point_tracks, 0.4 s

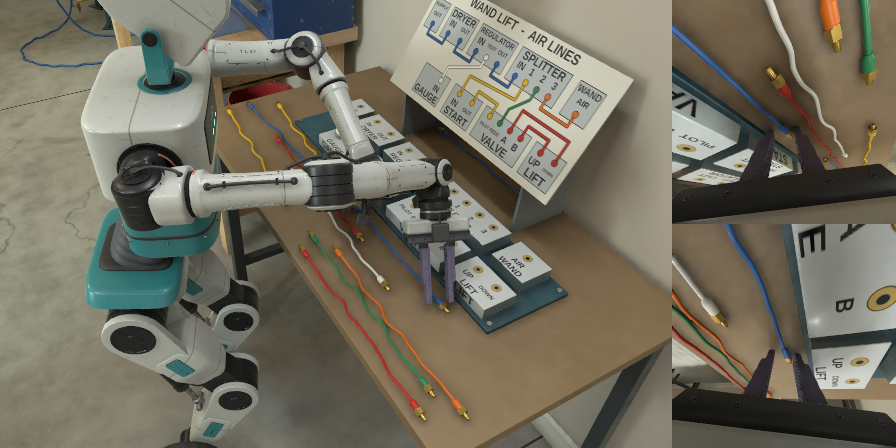R 215 152 1274, 7 99 12, 99 -8 9, 34. L 54 -47 1498, -6 23 97, -100 4 -7, 35. Base. Camera 1783, 0 -75 -67
0: (435.4, 238.9, 1.259)
1: (425.3, 296.9, 1.271)
2: (450.7, 294.6, 1.276)
10: (361.8, 190.2, 1.381)
11: (345.8, 204.3, 1.496)
12: (368.1, 203.4, 1.499)
base: (0.000, 0.000, 0.000)

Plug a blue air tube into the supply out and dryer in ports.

0: (435.1, 241.1, 1.263)
1: (425.1, 298.9, 1.275)
2: (450.4, 296.6, 1.280)
10: (361.9, 191.8, 1.384)
11: (345.7, 205.8, 1.498)
12: (368.0, 204.9, 1.502)
